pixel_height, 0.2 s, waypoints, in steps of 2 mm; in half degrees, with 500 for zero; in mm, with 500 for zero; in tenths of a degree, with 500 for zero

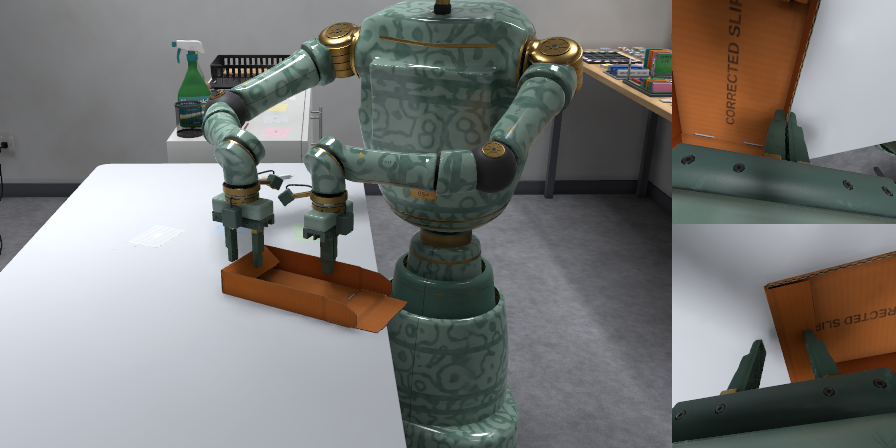R -174 599 1333, 1 100 0, 88 0 -48, 47. L -13 611 1318, 0 100 -1, 49 1 87, 1. Base. Camera 1405, 0 37 93, 100 0 0

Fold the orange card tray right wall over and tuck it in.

R245264395501500501491 L328267395500500500499 B500500500
